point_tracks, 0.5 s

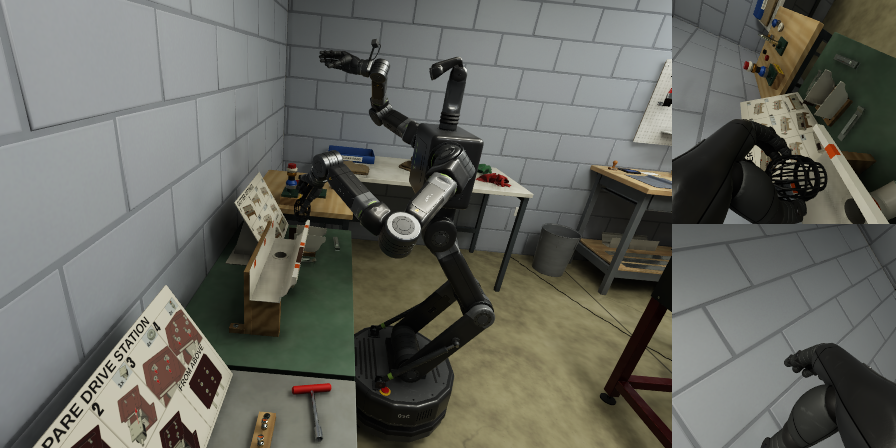R -40 -661 1485, -96 17 -23, -28 -70 66, 96, tips 15 -12 123, 21 106 124, 4 106 125, -13 107 122, -28 104 102. L -110 -62 1246, -52 77 37, -1 42 -91, 50, tips 15 -12 124, 23 -78 125, 7 -77 125, -10 -43 56, -22 -42 51. Base. Camera 772, 9 -91 -40
0: (353.4, 56.9, 1.513)
1: (329.1, 65.0, 1.447)
2: (321.5, 53.2, 1.523)
3: (0.015, -0.012, 0.123)
4: (0.021, 0.106, 0.124)
5: (0.004, 0.106, 0.125)
6: (-0.013, 0.107, 0.122)
7: (-0.028, 0.104, 0.102)
10: (320.3, 175.5, 1.202)
11: (301.5, 208.7, 1.214)
12: (303.4, 200.9, 1.278)
13: (0.015, -0.012, 0.124)
14: (0.023, -0.078, 0.125)
15: (0.007, -0.077, 0.125)
16: (-0.010, -0.043, 0.056)
17: (-0.022, -0.042, 0.051)
base: (0.000, 0.000, 0.000)

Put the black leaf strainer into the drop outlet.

0: (353.1, 56.9, 1.512)
1: (328.8, 65.0, 1.447)
2: (321.2, 53.2, 1.523)
10: (298.5, 186.4, 1.184)
11: (280.2, 219.3, 1.201)
12: (282.9, 213.1, 1.252)
13: (0.016, -0.024, 0.123)
14: (0.023, -0.071, 0.124)
15: (0.006, -0.071, 0.124)
16: (-0.010, -0.043, 0.055)
17: (-0.021, -0.041, 0.051)
